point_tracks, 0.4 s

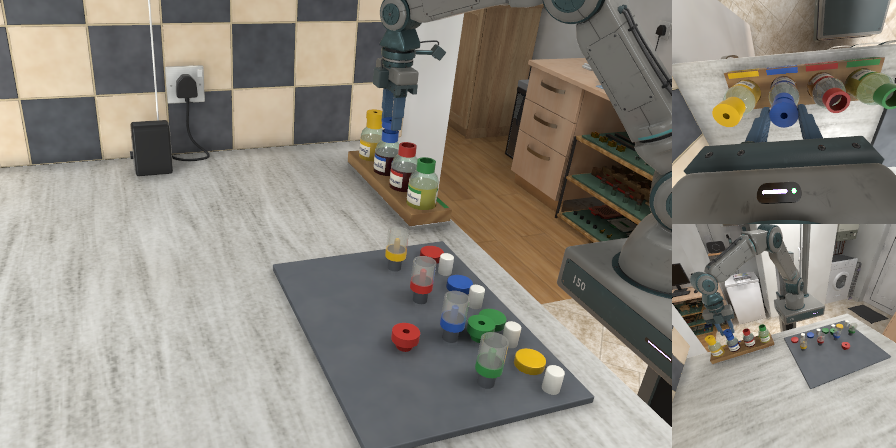R 118 -220 1375, -6 88 48, 35 47 -81, 39. Camera 603, 6 -88 -47
0: (396.3, 63.5, 1.318)
1: (384.9, 115.1, 1.399)
2: (396.4, 124.4, 1.351)

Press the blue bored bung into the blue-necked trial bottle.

0: (395.6, 69.0, 1.323)
1: (385.3, 120.9, 1.401)
2: (394.8, 128.7, 1.361)
